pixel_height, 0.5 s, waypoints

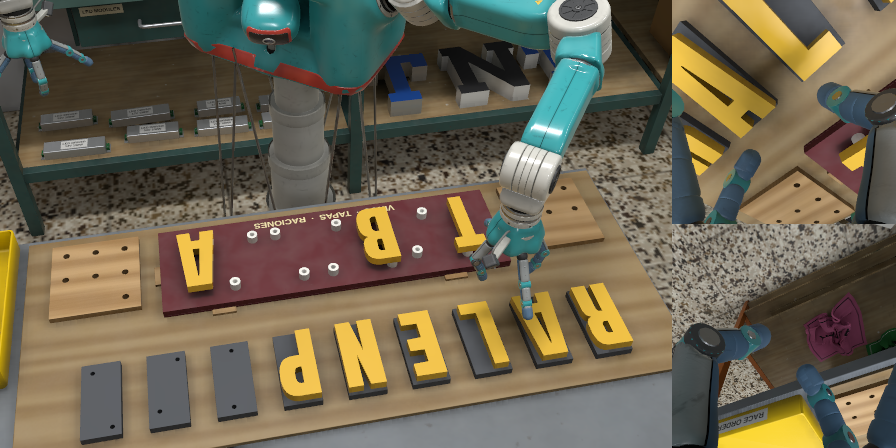R -545 934 1241, 1 100 -3, 51 -3 -86, 30, tips 0 -21 123, 96 0 108, 0 22 123, -96 0 108. L 268 990 839, 0 100 1, -98 0 -18, 58, tips 0 38 123, 93 0 111, 0 -34 123, -94 0 110. Base. Camera 1115, 0 73 69, 100 0 0

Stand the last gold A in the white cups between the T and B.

R039083182500500500501t500500500i500500500m500500500r500500500 L547299088499499499507t500502500i502500498m500494501r497500497 B500500500
